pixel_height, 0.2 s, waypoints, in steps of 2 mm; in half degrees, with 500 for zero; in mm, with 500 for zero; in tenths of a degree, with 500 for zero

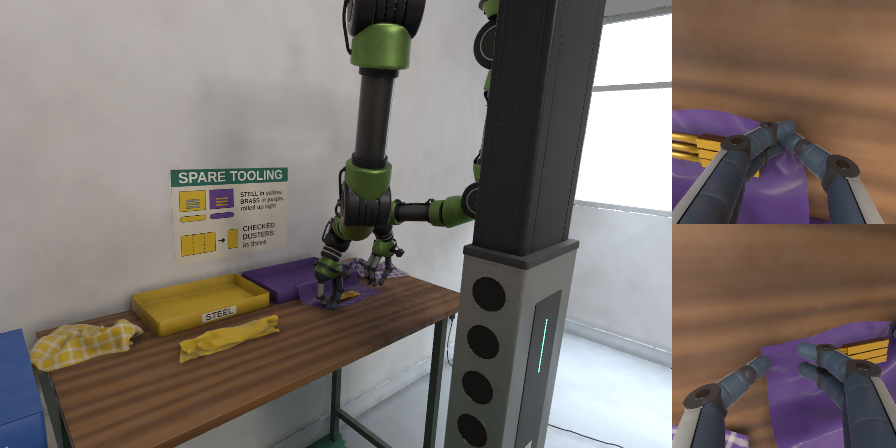R 154 457 1268, -18 97 -15, -73 -23 -65, 27, tips 0 -22 145, 12 22 146, -12 22 146. L 3 486 1130, 10 99 9, -74 13 -66, 0, tips 0 5 146, 12 2 145, -12 -5 148. Base. Camera 1344, 1 21 98, 100 -4 0

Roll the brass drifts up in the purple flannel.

R375282440506500493499t500501500i500500500m500499500 L330303429508500491500t500475484i500516490m500523488 B500500500
